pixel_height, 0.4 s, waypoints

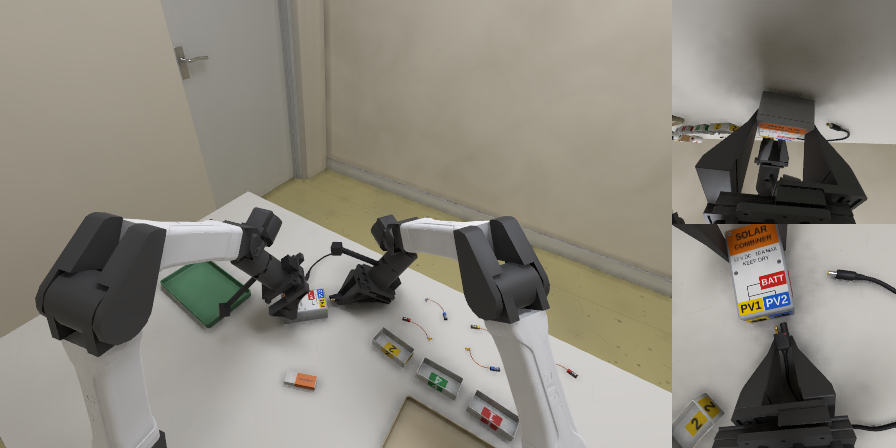R 11 643 521, -56 83 -10, -16 1 99, 17. L -103 631 490, 58 81 12, -19 0 98, 60. Camera 657, 0 63 78, 100 0 0

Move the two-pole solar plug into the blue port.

R338297014500500500495 L289304026500500500490
